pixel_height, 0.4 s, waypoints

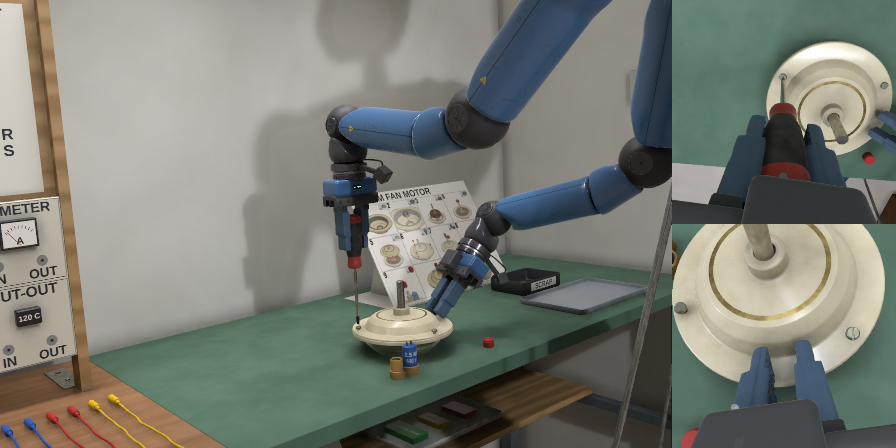R 180 374 1397, -60 74 -31, -46 0 89, 20. L 19 221 1346, 0 100 0, 83 0 55, 30. Base. Camera 438, -1 14 99, 100 6 0

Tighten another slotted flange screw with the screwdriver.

R436309061500500499500 L351243215500395500471 B500500500
